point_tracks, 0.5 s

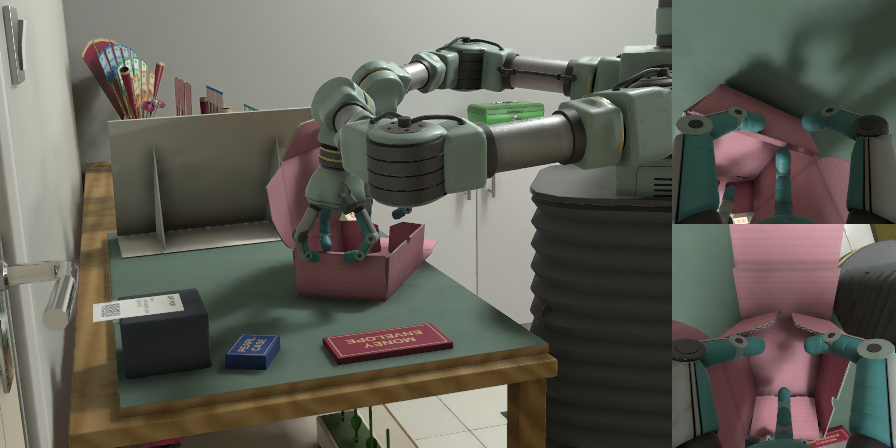R 77 -8 1538, 2 97 25, 64 18 -74, 77, tips 0 -31 133, 28 16 133, -66 38 147. L -11 54 1333, -9 95 30, -75 13 -65, 44, tips 0 30 133, 26 -15 133, -26 -16 131. Base. Camera 439, -4 -97 -23
0: (377.0, 153.1, 1.508)
1: (360.0, 214.1, 1.574)
2: (396.4, 223.4, 1.503)
3: (0.000, -0.031, 0.133)
4: (0.028, 0.016, 0.133)
5: (-0.066, 0.038, 0.147)
10: (335.2, 183.5, 1.298)
11: (312.7, 260.6, 1.312)
12: (343.4, 254.1, 1.354)
13: (0.000, 0.030, 0.133)
14: (0.026, -0.015, 0.133)
15: (-0.026, -0.016, 0.131)
base: (0.000, 0.000, 0.000)

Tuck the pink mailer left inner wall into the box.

0: (373.1, 174.5, 1.477)
1: (347.7, 237.3, 1.530)
2: (385.1, 247.6, 1.457)
4: (0.027, 0.016, 0.133)
5: (-0.066, 0.039, 0.147)
10: (334.2, 192.6, 1.302)
11: (310.6, 270.6, 1.310)
12: (346.2, 263.0, 1.359)
15: (-0.038, -0.022, 0.141)
